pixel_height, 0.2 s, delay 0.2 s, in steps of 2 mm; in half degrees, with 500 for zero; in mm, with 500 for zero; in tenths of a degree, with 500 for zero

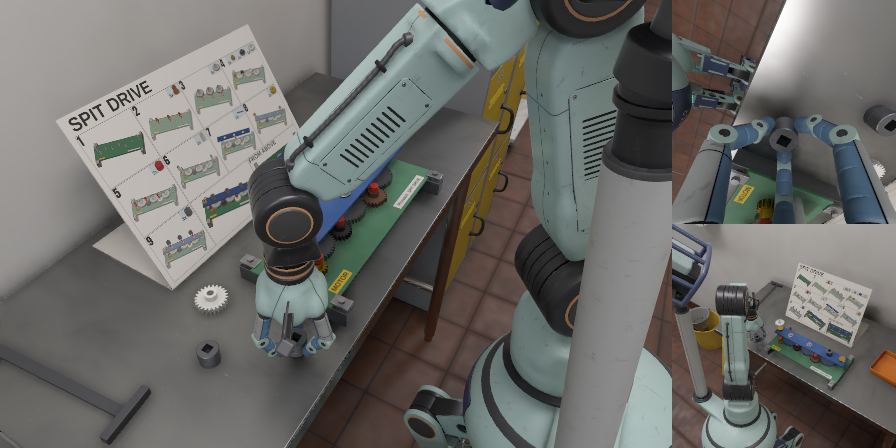R -49 605 429, 1 100 1, -86 1 51, 25, tips 0 -20 147, 18 10 146, -19 11 146. Base. Camera 1499, 1 67 75, 100 -1 0

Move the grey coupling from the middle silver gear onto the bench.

R295347439499500500487t500502499i498498499m502498499 B500500500
